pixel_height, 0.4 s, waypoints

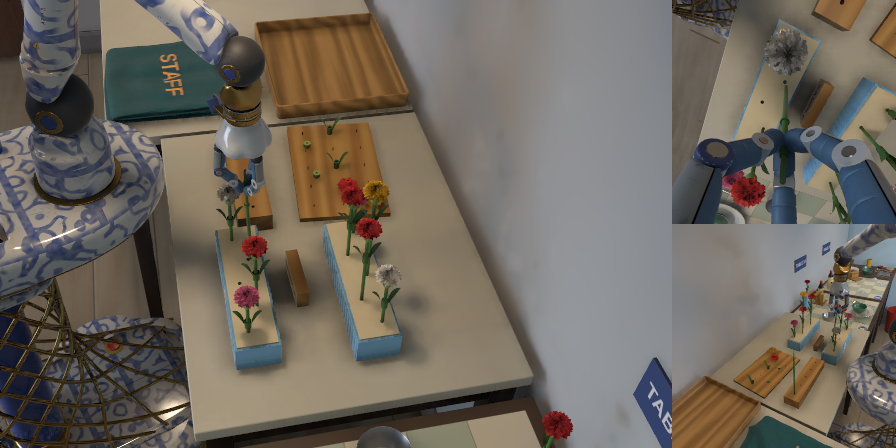R -111 971 1026, 0 100 0, 99 0 12, 1, tips 0 -8 146, 7 4 146, -7 4 146. Base. Camera 1225, 3 72 70, 100 -4 0

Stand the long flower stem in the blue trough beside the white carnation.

R244184251500500502499t500512493i485493490m514491490 B500500500
